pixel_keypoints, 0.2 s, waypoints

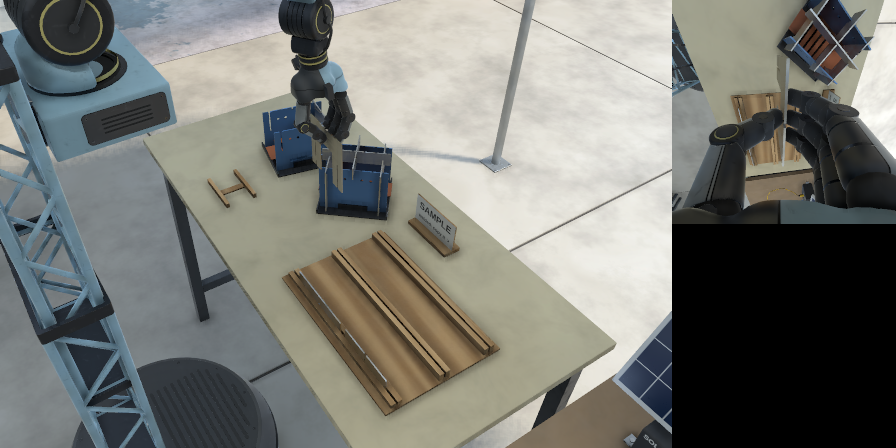R -23 -204 1383, 12 71 69, 88 -40 25, 0, tips 0 -12 174, 30 8 178, 0 8 177, -30 9 177. Camera 1940, 0 -74 -67

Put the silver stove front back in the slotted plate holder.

R492324479495396480503390481t500522489i500487494m500487494r500488494
